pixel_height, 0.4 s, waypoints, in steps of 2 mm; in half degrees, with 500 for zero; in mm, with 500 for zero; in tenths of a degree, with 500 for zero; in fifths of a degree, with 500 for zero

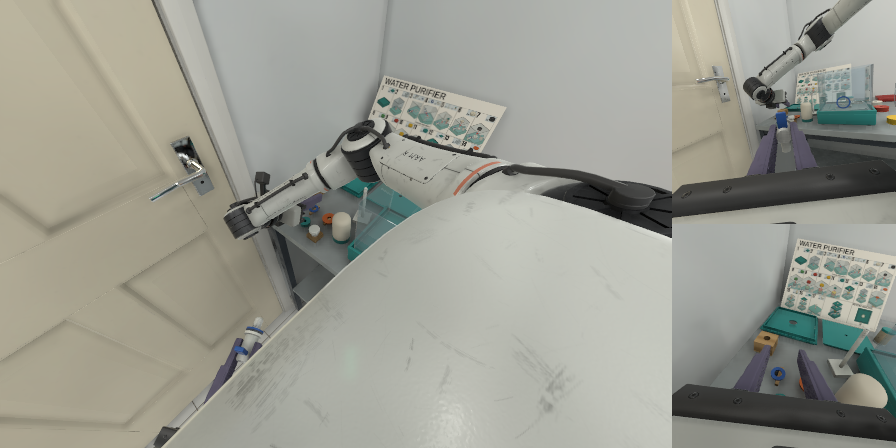R -78 487 545, 46 41 79, 87 -2 -50, 49. L -153 459 115, 20 0 98, 98 0 -20, 23. Base. Head -49 49. Camera 568, 0 75 66, 100 0 0

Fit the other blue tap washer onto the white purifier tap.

R311197029512501496500 L247348055500500500478 B500500500
